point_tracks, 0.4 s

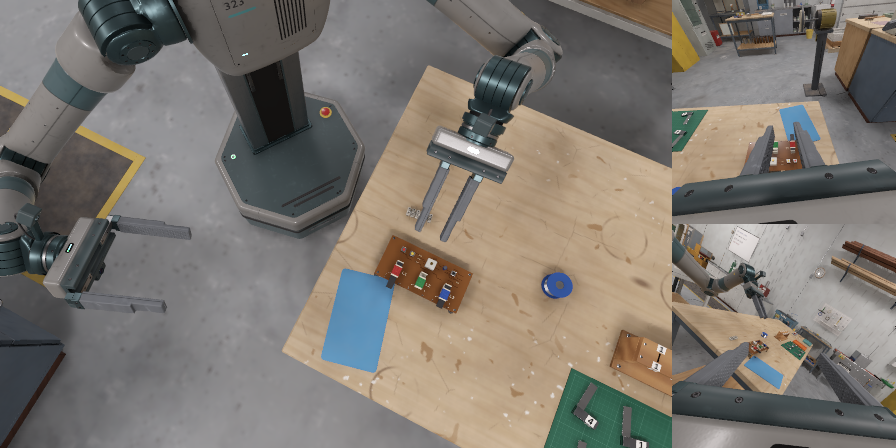R -266 70 693, 99 12 4, -7 78 -63, 128. L 171 8 756, -34 87 35, -92 -38 5, 36. Camera 949, 0 -25 -97
0: (94.5, 257.8, 0.688)
1: (183.1, 230.0, 0.739)
2: (154.9, 307.4, 0.646)
10: (462.1, 165.0, 0.715)
11: (417.0, 221.7, 0.757)
12: (446.7, 233.8, 0.755)

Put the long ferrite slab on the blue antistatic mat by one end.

0: (94.4, 257.8, 0.688)
1: (183.0, 230.0, 0.739)
2: (154.8, 307.4, 0.646)
10: (429.0, 216.5, 0.754)
11: (391.2, 260.4, 0.823)
12: (414.2, 271.3, 0.818)
